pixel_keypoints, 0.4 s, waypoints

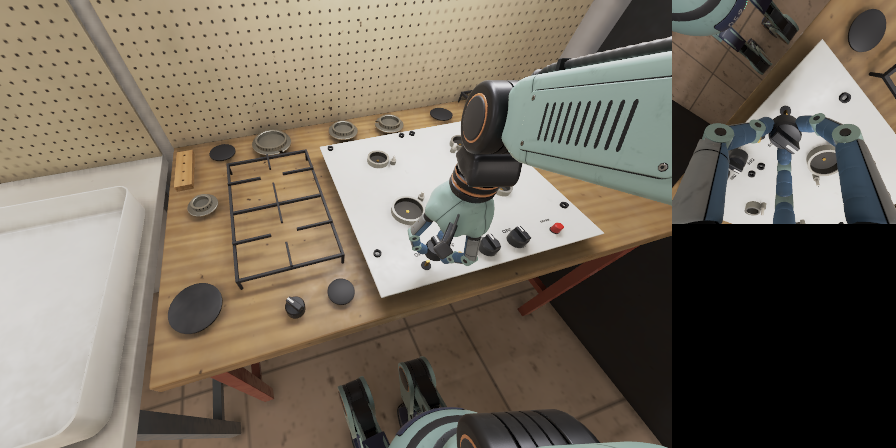R 180 42 488, -1 61 79, -49 -69 53, 29, tips 0 -21 145, 20 12 146, -20 12 145. Base. Head -17 53. Camera 1350, 0 -61 -79

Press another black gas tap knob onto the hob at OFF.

R619480540603554540591532524t500533479i460477466m539477467 B500500500 E501501
